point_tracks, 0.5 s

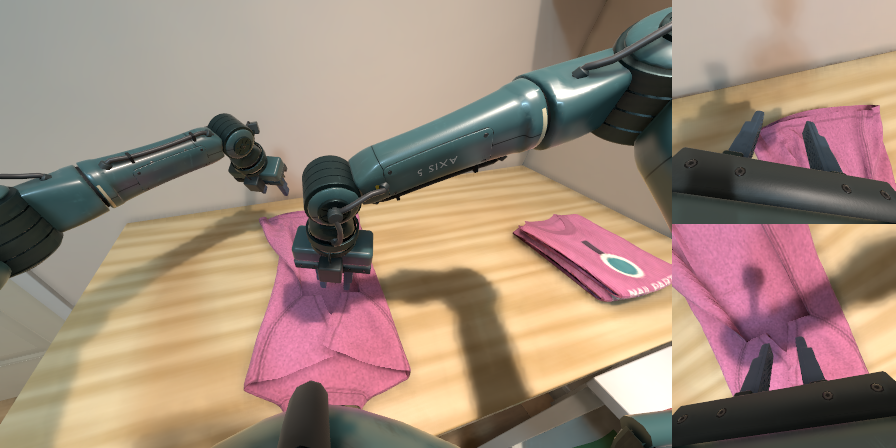R -1 101 428, 2 66 75, 99 7 -9, 30. L -159 -89 625, 13 31 94, 98 12 -17, 50. Base. Camera 1204, 0 -78 -63
0: (332.2, 238.4, 0.338)
1: (320.4, 278.7, 0.430)
2: (348.5, 281.3, 0.425)
10: (252.6, 163.0, 0.512)
11: (286.2, 189.7, 0.619)
12: (260.7, 187.2, 0.631)
base: (0.000, 0.000, 0.000)

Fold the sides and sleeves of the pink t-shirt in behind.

0: (325.1, 276.7, 0.322)
1: (313.3, 314.5, 0.409)
2: (345.0, 320.7, 0.400)
10: (251.0, 164.8, 0.509)
11: (285.5, 191.5, 0.616)
12: (258.3, 189.1, 0.628)
